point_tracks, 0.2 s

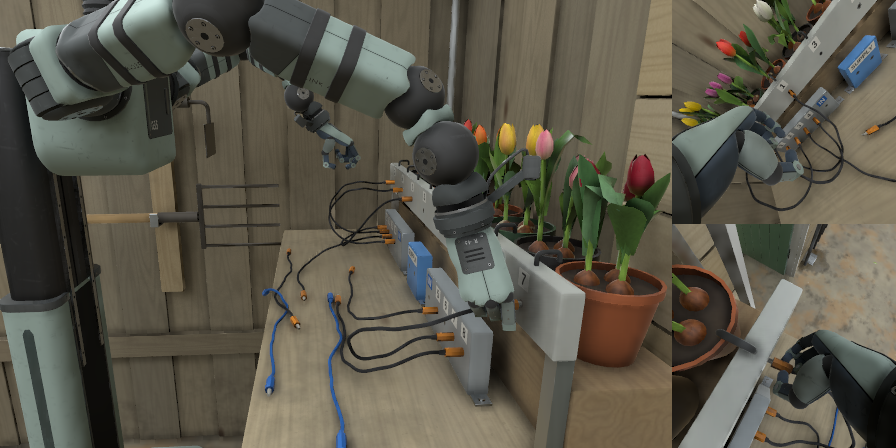R 201 101 552, 42 62 66, -4 74 -67, 1, tips 9 31 89, 15 52 91, 5 37 52, -8 37 47. L 11 -132 1138, 1 97 26, -100 2 -6, 12, tips 14 -22 90, 14 -57 91, 6 -37 63, -8 -34 55. Base. Camera 1198, -1 -97 -26
0: (482.4, 249.0, 0.473)
1: (501.4, 300.1, 0.559)
2: (505.2, 315.5, 0.545)
3: (0.009, 0.031, 0.089)
4: (0.015, 0.052, 0.091)
5: (0.005, 0.037, 0.052)
6: (-0.008, 0.037, 0.047)
10: (339.3, 119.3, 1.106)
11: (333.0, 169.3, 1.137)
12: (346.0, 169.1, 1.139)
13: (0.014, -0.022, 0.090)
14: (0.014, -0.057, 0.091)
15: (0.006, -0.037, 0.063)
16: (-0.008, -0.034, 0.055)
base: (0.000, 0.000, 0.000)

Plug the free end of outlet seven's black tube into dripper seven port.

0: (476.9, 250.2, 0.473)
1: (496.6, 301.1, 0.559)
2: (500.3, 316.6, 0.545)
3: (0.010, 0.030, 0.089)
5: (0.005, 0.037, 0.053)
6: (-0.008, 0.038, 0.046)
10: (339.3, 119.3, 1.107)
11: (333.1, 169.3, 1.137)
12: (346.1, 169.1, 1.139)
14: (0.014, -0.058, 0.091)
